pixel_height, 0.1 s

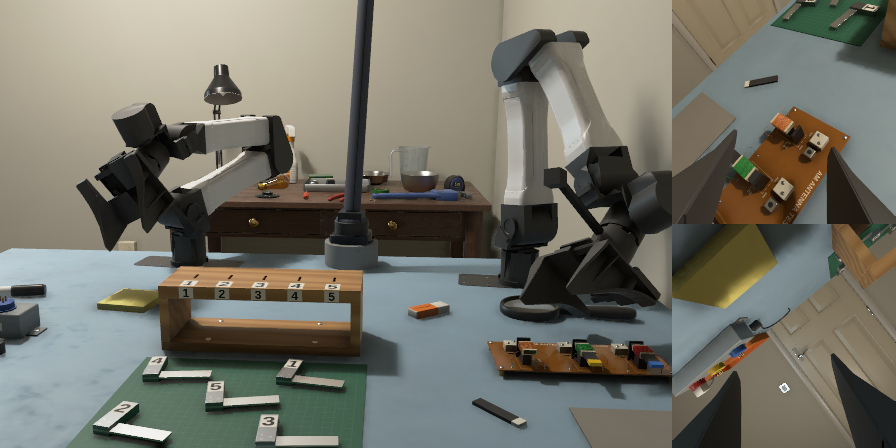R -318 220 964, -11 38 -92, 85 -44 -28, 75. L 260 238 747, -59 52 -61, -44 43 79, 75. Camera 322, 0 20 98, 100 0 0

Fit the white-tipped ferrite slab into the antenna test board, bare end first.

L548289084500500500493
